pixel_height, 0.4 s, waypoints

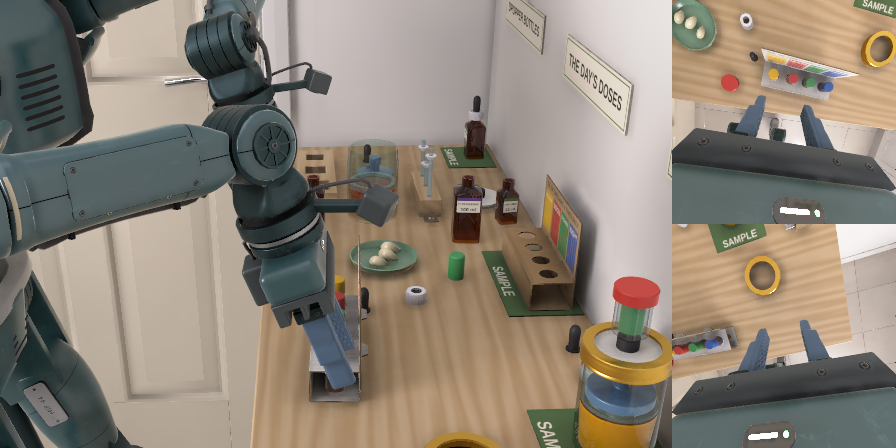R 1 425 647, 34 94 0, 0 0 -100, 44. L -54 413 925, 34 94 -2, -1 -1 -100, 50. Base. Camera 589, 0 42 91, 100 0 0

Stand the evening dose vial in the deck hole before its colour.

R339354165500500500500 L289212177500500500500 B500500500
